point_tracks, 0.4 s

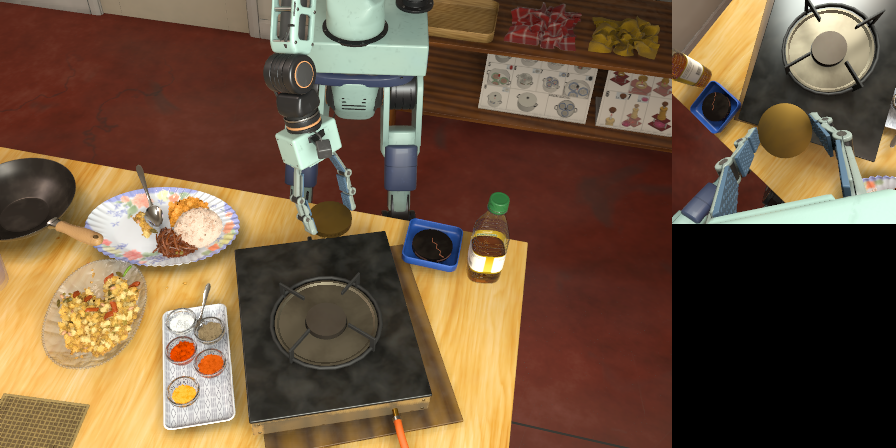R -13 -23 1316, 23 82 52, -76 49 -43, 82. Camera 1113, 0 -68 -73
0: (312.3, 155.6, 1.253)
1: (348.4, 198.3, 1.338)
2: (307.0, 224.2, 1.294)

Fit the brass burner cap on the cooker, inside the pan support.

0: (315.2, 176.3, 1.172)
1: (349.9, 229.0, 1.243)
2: (301.7, 245.4, 1.218)
